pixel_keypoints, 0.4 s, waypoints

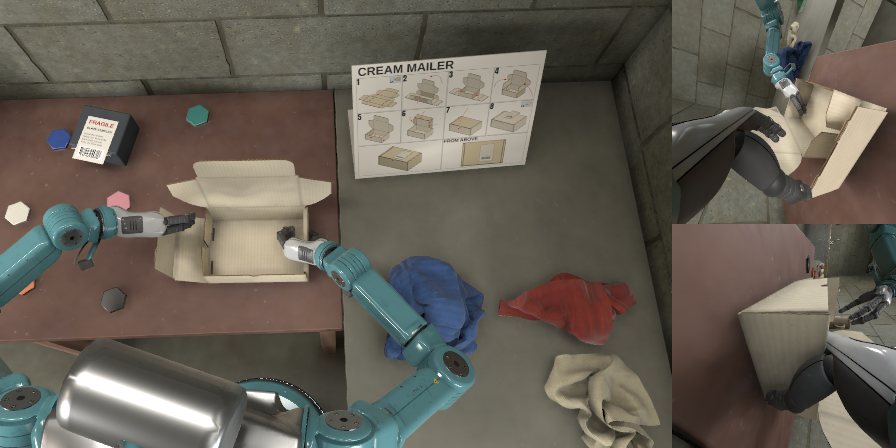R -81 24 1427, -3 -42 91, -100 1 -3, 30, tips 15 24 125, 21 69 126, 4 69 126. L -360 -10 1307, 22 -18 96, -98 -4 21, 82, tips 15 0 124, 21 -97 126, 4 -98 125. Base. Camera 1384, 0 -32 -95

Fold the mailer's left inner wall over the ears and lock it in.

R463553504474515503456515503t500502500i500500500m500500500 L263495518285492516314493516t500479500i500514501m500511500 B500500500
